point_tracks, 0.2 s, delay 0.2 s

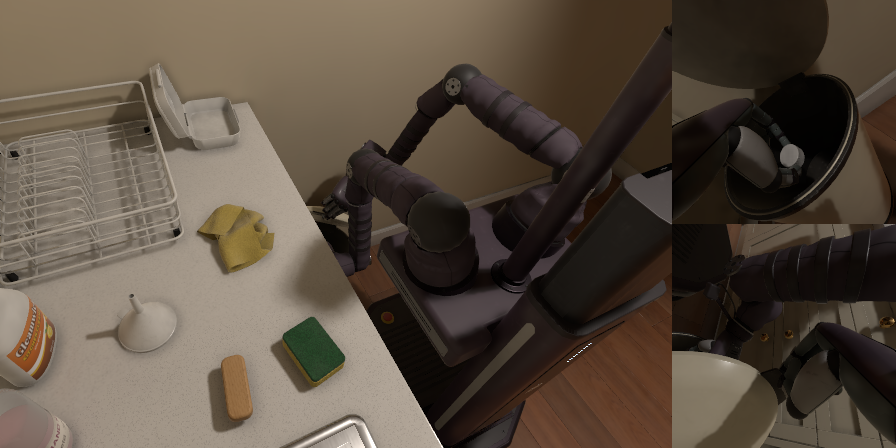R -35 -28 1358, -67 51 54, -8 67 -73, 0, tips 21 47 89, 16 42 141, 6 35 80, -9 32 70, -23 31 62. L -47 145 1538, -17 48 86, 34 85 -41, 17, tips 16 -17 139, 16 -59 141, 7 -38 66, -9 -36 58, -23 -35 52. Camera 1570, 9 -65 -75
0: (349.4, 194.8, 1.293)
1: (324.7, 212.6, 1.365)
2: (324.1, 216.6, 1.351)
3: (0.021, 0.047, 0.089)
4: (0.016, 0.042, 0.141)
5: (0.006, 0.035, 0.080)
6: (-0.009, 0.032, 0.070)
7: (-0.023, 0.031, 0.062)
10: (327.2, 248.1, 1.434)
11: (324.0, 266.1, 1.530)
12: (320.8, 257.4, 1.545)
13: (0.016, -0.017, 0.139)
14: (0.016, -0.059, 0.141)
15: (0.007, -0.038, 0.066)
16: (-0.009, -0.036, 0.058)
17: (-0.023, -0.035, 0.052)

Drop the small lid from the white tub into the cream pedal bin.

0: (349.4, 194.8, 1.293)
1: (324.8, 212.6, 1.365)
2: (324.2, 216.6, 1.351)
3: (0.021, 0.046, 0.089)
4: (0.016, 0.041, 0.140)
6: (-0.009, 0.032, 0.071)
10: (327.2, 248.1, 1.434)
11: (324.4, 267.0, 1.528)
12: (320.5, 256.5, 1.547)
13: (0.016, -0.011, 0.140)
14: (0.015, -0.065, 0.141)
15: (0.007, -0.037, 0.066)
